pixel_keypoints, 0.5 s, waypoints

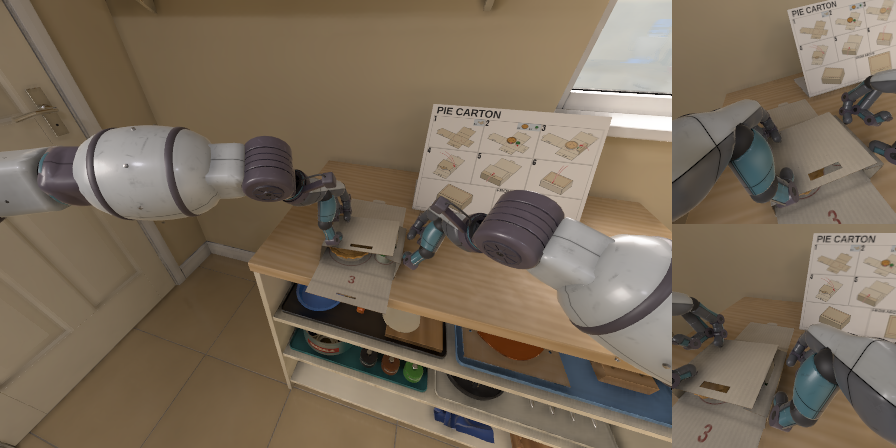R 164 55 583, -47 58 67, 33 -59 74, 32, tips 24 22 136, 24 94 138, 8 55 93. L 17 13 610, 34 78 52, -30 61 -73, 31, tips 24 -22 135, 24 -94 137, 8 -55 93. Base. Head 25 38. Camera 450, 0 -78 -62

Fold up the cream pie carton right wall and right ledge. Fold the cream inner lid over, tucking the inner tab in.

R610488500569548496572522504t500500499i500501500m500500500 L511447472525525470530501480t500500501i500499501m500500500 B500500500 E499500
